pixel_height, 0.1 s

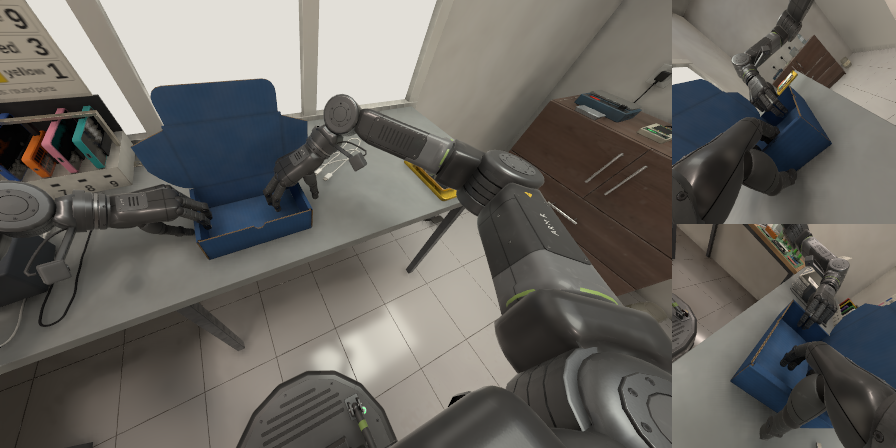R -65 405 379, -9 100 3, -89 -6 -46, 85, tips 15 -11 123, 24 88 125, 6 91 125, -10 40 66, -22 39 59. L -262 411 289, 28 91 31, -84 39 -37, 25, tips 15 -28 125, 24 -68 126, 6 -68 126, -10 -39 69, -21 -39 59. Base. Head -24 40. Camera 446, 8 79 61, 100 -10 0

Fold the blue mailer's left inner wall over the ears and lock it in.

R295196046496499522491t500499500i500489500m500488500r500500500l500500500 L197228029496501503499t500500500i500502500m500502500r499499503l501500500 B500500500
